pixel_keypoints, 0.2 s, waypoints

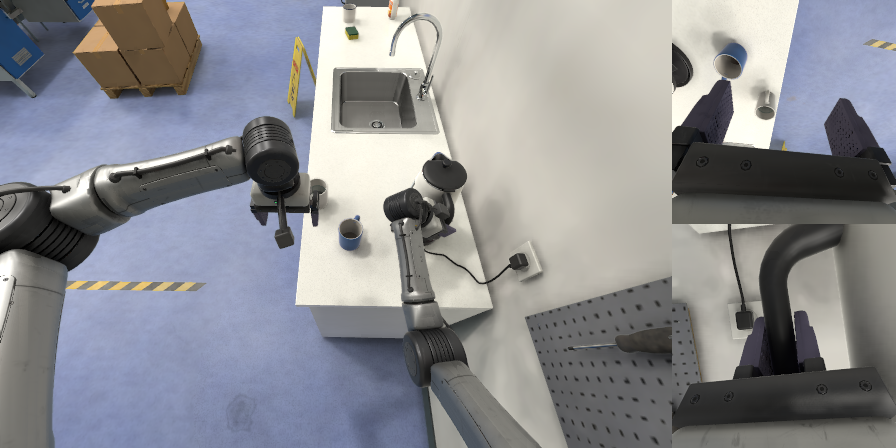R 303 8 704, 81 29 51, -5 -83 55, 23. L -94 -18 518, 0 50 87, -100 -2 1, 94. Camera 823, 0 -49 -87

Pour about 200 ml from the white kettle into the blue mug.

R581482487610505502608495484 L441427500425484500481485500
